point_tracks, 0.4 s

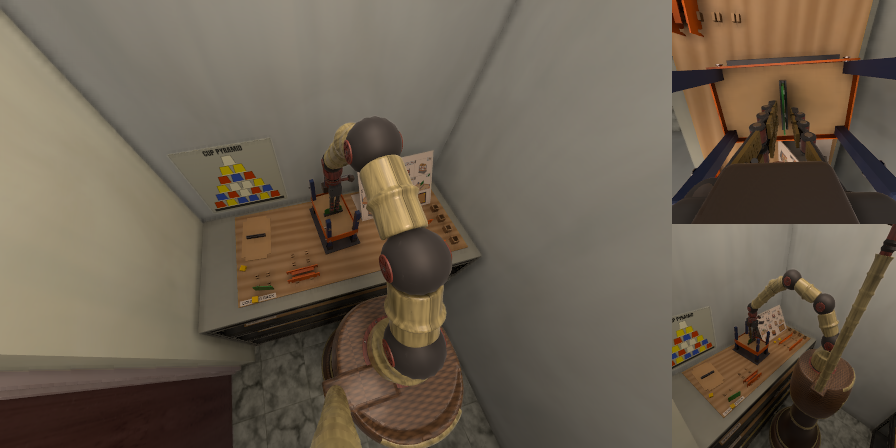R -14 -86 1070, 0 53 85, -33 -80 50, 20. Base. Camera 1053, 0 -53 -85
0: (331.9, 188.4, 0.968)
1: (333.5, 208.2, 1.060)
2: (330.7, 201.9, 1.080)
base: (0.000, 0.000, 0.000)

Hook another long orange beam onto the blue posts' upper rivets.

0: (341.9, 181.1, 0.927)
1: (342.6, 202.4, 1.018)
2: (339.7, 195.9, 1.038)
